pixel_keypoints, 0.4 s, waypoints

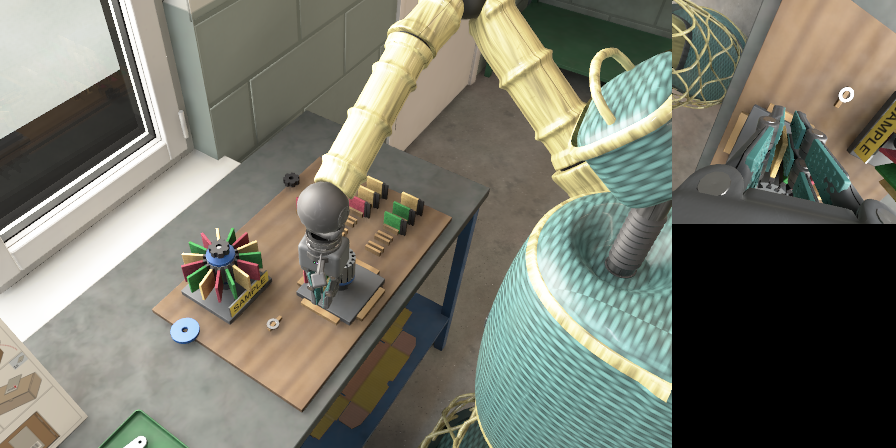R -22 132 1168, 0 69 72, -92 -28 27, 11. Camera 1046, 0 -69 -73

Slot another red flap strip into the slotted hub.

R487508469495577471481569471
